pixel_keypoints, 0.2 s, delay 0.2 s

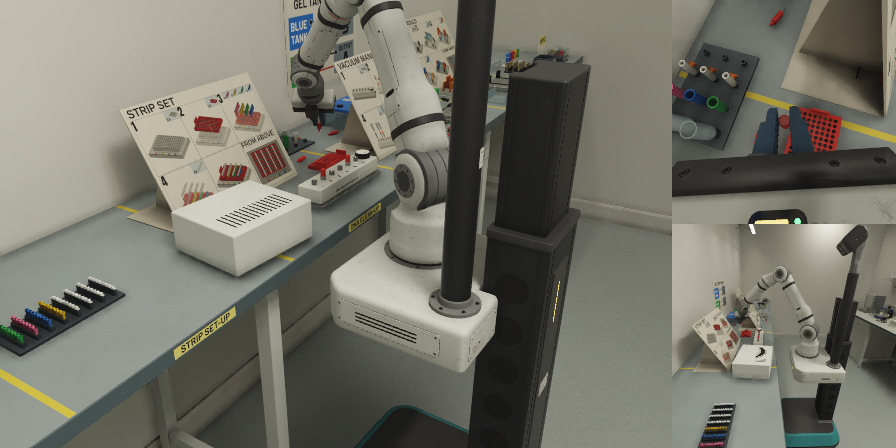R -47 -288 1740, 13 41 90, 98 7 -17, 12. Base. Camera 1463, -2 -90 -43

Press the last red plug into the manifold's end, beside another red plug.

R492324438500362441507363440 B500500500
